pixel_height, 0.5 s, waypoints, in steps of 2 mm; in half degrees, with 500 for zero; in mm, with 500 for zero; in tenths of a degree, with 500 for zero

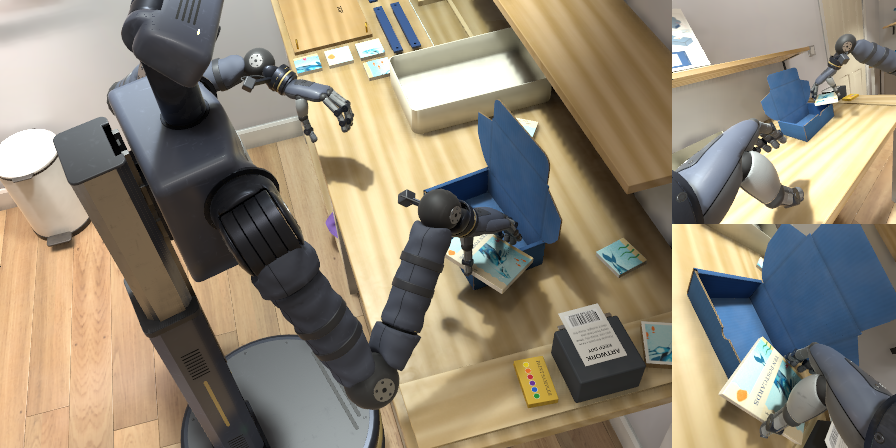R 143 1140 893, 14 98 -15, 69 1 72, 96, tips 15 -8 124, 21 103 125, 4 102 126, -13 98 121, -28 98 106. L -160 1104 1243, 29 82 -49, -89 42 17, 70, tips 15 -4 124, 21 -89 125, 4 -89 125, -13 -90 122, -27 -91 109. Base. Camera 2030, -10 75 66, 99 13 0

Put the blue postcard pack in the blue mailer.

R480204442497550496485t501518503i500488503m500495500r500500500l500501500 L328130463500500500500t500499500i500500500m500500500r500500500l500500500
